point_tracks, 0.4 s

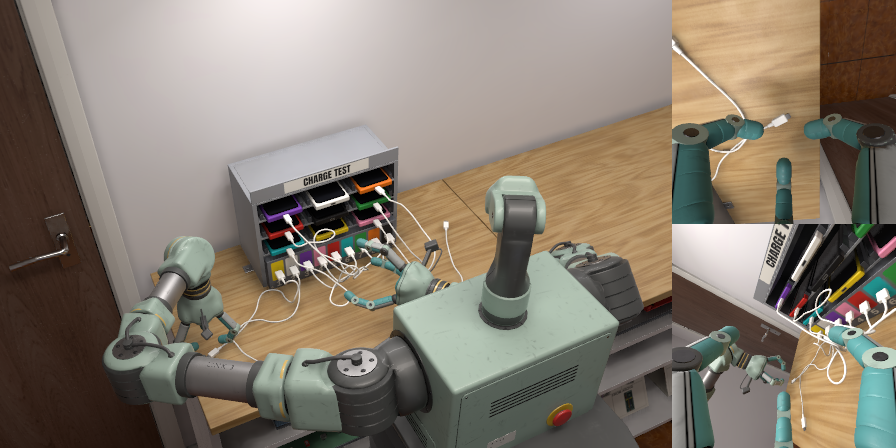R 56 88 1525, -86 -30 41, 5 76 65, 111, tips 0 -63 146, 55 32 147, -55 32 146. L -268 241 1562, 3 75 66, -68 50 -54, 48, tips 0 32 133, 28 -16 132, -28 -16 133. Base. Camera 1253, -3 -75 -66
0: (416.1, 286.0, 1.476)
1: (361.9, 242.6, 1.483)
2: (363.4, 288.9, 1.568)
3: (0.000, -0.063, 0.146)
4: (0.055, 0.032, 0.147)
5: (-0.055, 0.032, 0.146)
10: (197.7, 299.1, 1.483)
11: (193.8, 348.2, 1.544)
12: (218.9, 329.1, 1.581)
13: (0.000, 0.032, 0.133)
14: (0.028, -0.016, 0.132)
15: (-0.028, -0.016, 0.133)
base: (0.000, 0.000, 0.000)

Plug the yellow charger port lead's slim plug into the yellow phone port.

0: (415.9, 286.1, 1.477)
1: (361.7, 242.7, 1.483)
2: (363.1, 288.9, 1.568)
3: (0.000, -0.064, 0.146)
4: (0.056, 0.032, 0.146)
5: (-0.054, 0.031, 0.147)
10: (198.9, 305.2, 1.495)
11: (196.2, 352.7, 1.557)
12: (218.6, 335.6, 1.590)
13: (0.000, 0.028, 0.133)
14: (0.024, -0.014, 0.133)
15: (-0.024, -0.014, 0.133)
